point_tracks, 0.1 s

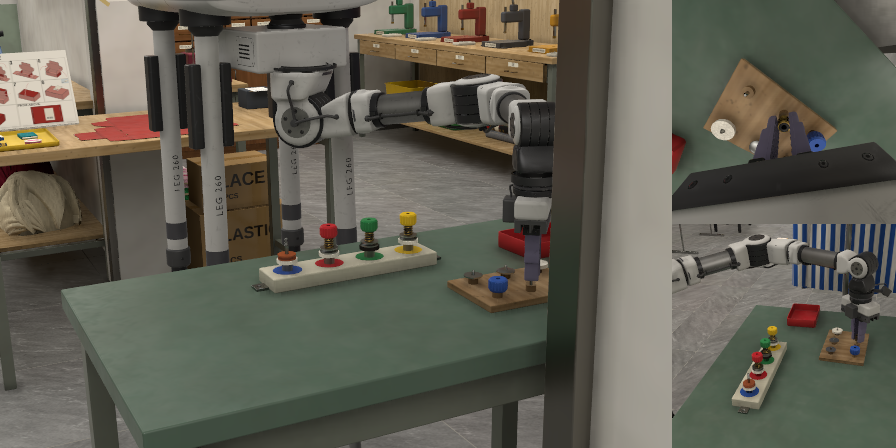R 299 70 1417, 3 97 26, -28 26 -92, 15. Base. Camera 500, -3 -96 -27
0: (533.3, 192.5, 1.386)
1: (532.4, 265.8, 1.434)
2: (530.3, 272.8, 1.401)
base: (0.000, 0.000, 0.000)

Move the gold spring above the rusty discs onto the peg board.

0: (533.1, 196.4, 1.388)
1: (532.1, 270.0, 1.433)
2: (530.4, 275.9, 1.406)
